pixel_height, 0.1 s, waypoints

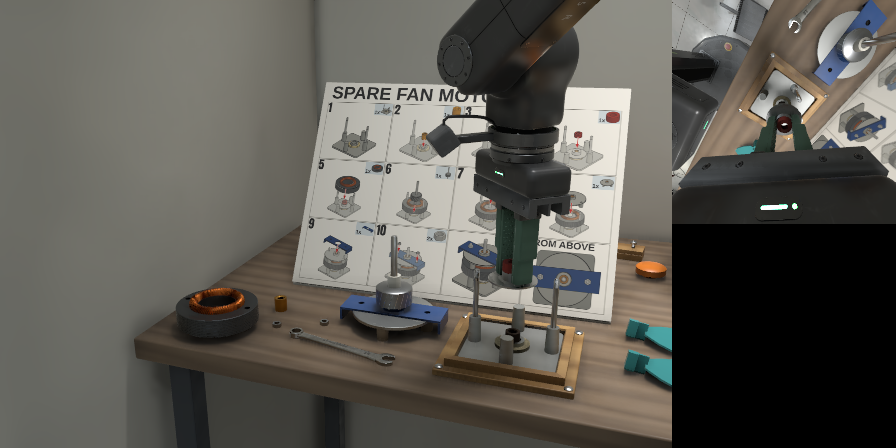R 185 279 713, 0 100 1, -31 -1 95, 21. Base. Camera 383, -1 30 95, 100 2 0

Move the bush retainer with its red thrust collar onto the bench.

R492235134499501500479 B500500500
